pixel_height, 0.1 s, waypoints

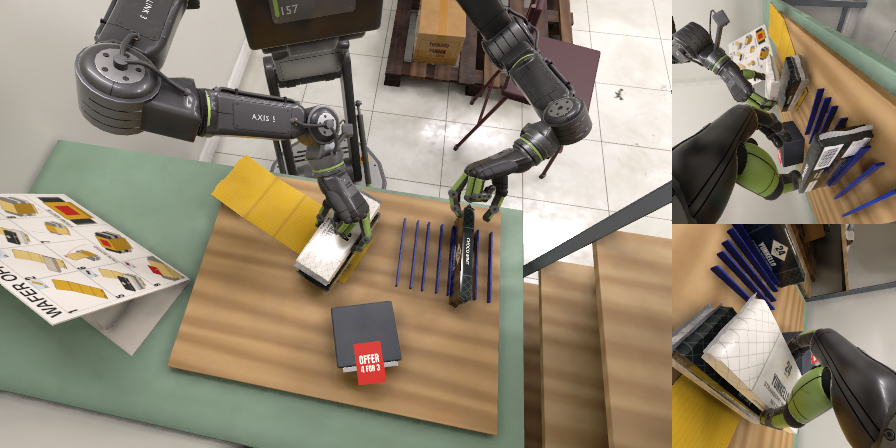R -11 683 254, -30 84 -46, 83 -1 -56, 75, tips 15 1 125, 24 91 126, 6 90 125, -10 43 56, -22 42 51. L 258 658 288, -18 64 -75, 98 3 -20, 39, tips 15 -20 124, 23 -74 125, 6 -74 125, -10 -41 66, -21 -39 60. Base. Camera 797, -2 93 37, 100 2 0

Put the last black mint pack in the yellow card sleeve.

R338234107500500499486t500518500i500491500m500489499r500500500l501499500 L474212136499499497499t500500500m500500499l501500499 B500500500
